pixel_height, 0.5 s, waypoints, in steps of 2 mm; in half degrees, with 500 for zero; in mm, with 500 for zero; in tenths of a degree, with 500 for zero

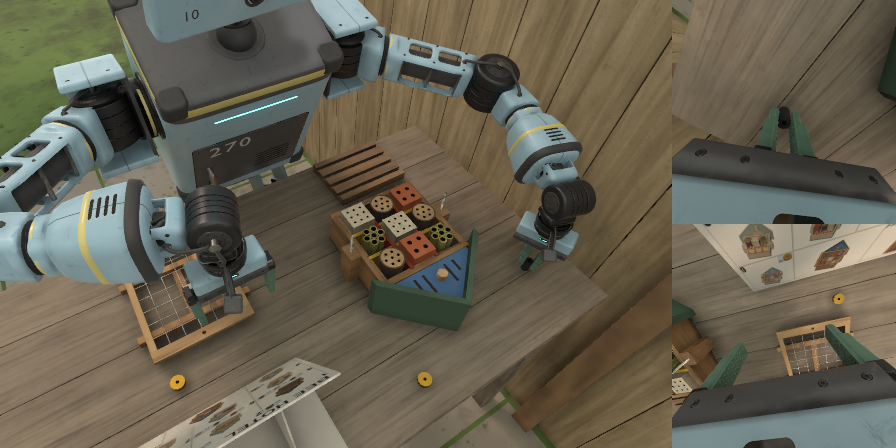R -149 652 365, 0 100 0, -85 0 -52, 110. L 458 818 567, 0 100 0, -83 0 56, 16. Base. Camera 1651, 2 77 63, 100 -2 0

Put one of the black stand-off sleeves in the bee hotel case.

R236299500 L554218491500539500495 B500500500
